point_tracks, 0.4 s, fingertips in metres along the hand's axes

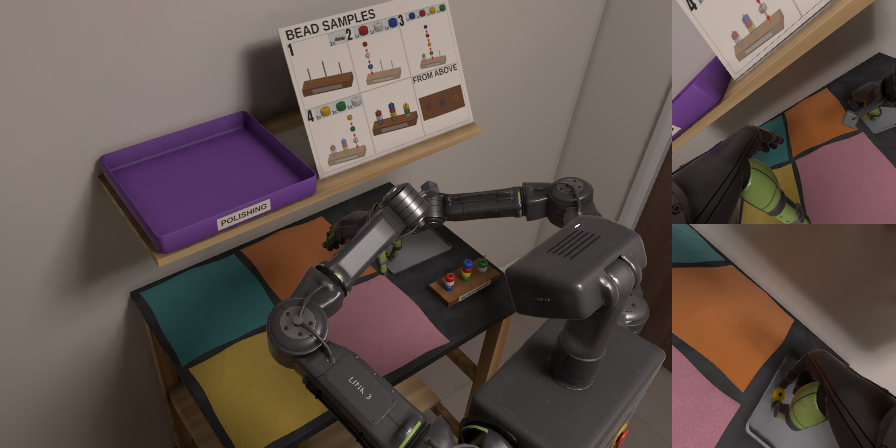R 129 72 1610, -2 77 64, -62 -51 59, 8, tips 15 32 124, 16 65 125, 6 44 73, -10 40 65, -21 39 59. L 50 63 1292, -2 76 65, 71 46 -53, 96, tips 15 12 123, 21 -106 124, 4 -106 125, -13 -107 122, -28 -104 102. Base. Camera 1119, 2 -76 -65
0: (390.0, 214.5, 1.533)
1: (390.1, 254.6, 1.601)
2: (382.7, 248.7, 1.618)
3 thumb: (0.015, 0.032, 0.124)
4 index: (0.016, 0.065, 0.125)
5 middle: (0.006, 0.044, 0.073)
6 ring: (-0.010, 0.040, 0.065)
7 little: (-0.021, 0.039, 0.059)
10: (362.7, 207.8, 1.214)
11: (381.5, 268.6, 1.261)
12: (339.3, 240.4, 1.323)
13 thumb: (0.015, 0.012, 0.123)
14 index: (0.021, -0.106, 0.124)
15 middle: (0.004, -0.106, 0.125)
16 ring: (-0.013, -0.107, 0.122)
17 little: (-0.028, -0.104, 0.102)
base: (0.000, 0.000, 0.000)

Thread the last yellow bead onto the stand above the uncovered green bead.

0: (390.0, 214.5, 1.533)
1: (389.0, 253.8, 1.604)
2: (383.7, 249.5, 1.616)
3 thumb: (0.016, 0.042, 0.121)
4 index: (0.017, 0.055, 0.122)
5 middle: (0.006, 0.044, 0.069)
6 ring: (-0.010, 0.040, 0.061)
7 little: (-0.020, 0.039, 0.054)
